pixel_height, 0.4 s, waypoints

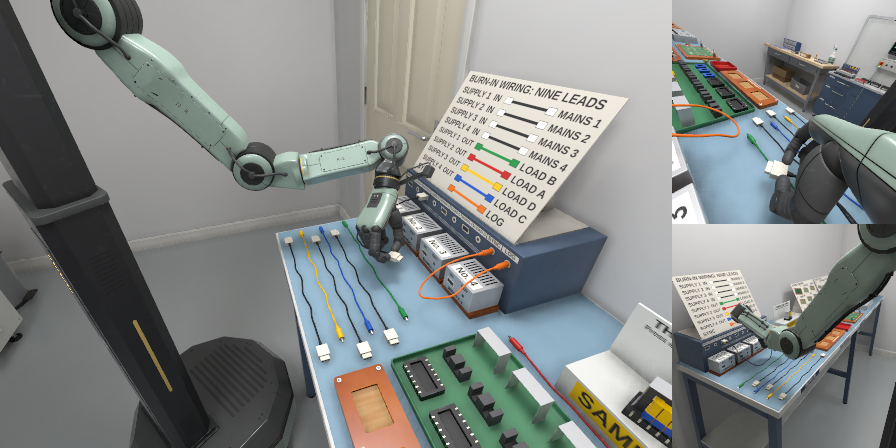R 114 485 620, 25 94 -24, -71 1 -70, 6, tips 22 38 128, 26 74 131, 8 53 78, -13 49 70. Base. Camera 547, -2 53 85, 100 4 0

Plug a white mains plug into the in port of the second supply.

R388236097499466500494t503522489i502479487m500500499r500503497 B500500500
